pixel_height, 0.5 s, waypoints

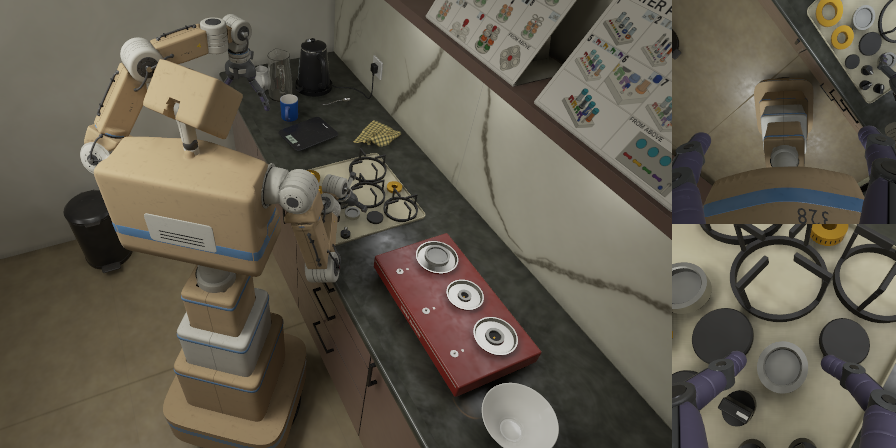R 99 1267 1331, 30 82 49, 86 0 -51, 66, tips 0 -41 146, 0 41 146. L -258 878 1370, 0 100 0, 97 0 -23, 126, tips 0 75 146, 0 -74 147. Base. Camera 1333, 2 72 70, 100 -3 0

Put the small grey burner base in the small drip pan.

R351211030500500500501t500500500i500500500 L243102455500500500500 B500500501
